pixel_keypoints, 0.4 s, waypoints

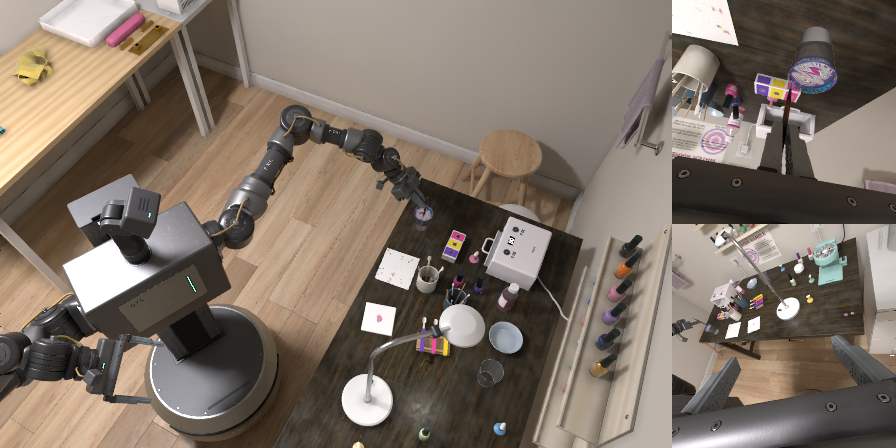R -409 327 1150, 81 27 52, -14 95 -26, 110. L 291 -70 1740, 65 65 41, 45 -75 49, 6. Base. Camera 1583, -2 -55 -83

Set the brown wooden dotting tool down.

R259708500 L566444460592477453589483458 B500500500
